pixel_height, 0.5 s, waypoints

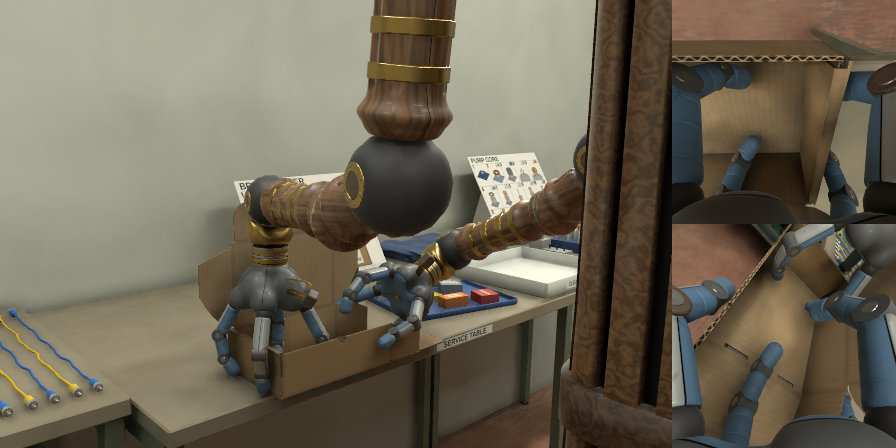R 39 393 1132, -72 40 -57, -62 1 79, 155, tips 0 -80 180, 50 0 179, 1 94 180, -18 3 178. L -110 421 1020, -2 100 -1, -9 -1 -100, 101, tips 0 61 179, 61 2 177, -1 -59 178, -61 0 179. Base. Camera 442, 0 17 99, 100 0 0

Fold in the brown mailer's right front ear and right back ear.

R378319051506497497503t500500500i500500499m497504498r494493502 L269376005498500501504t500500500i500496503m502496502r500500500 B500500500
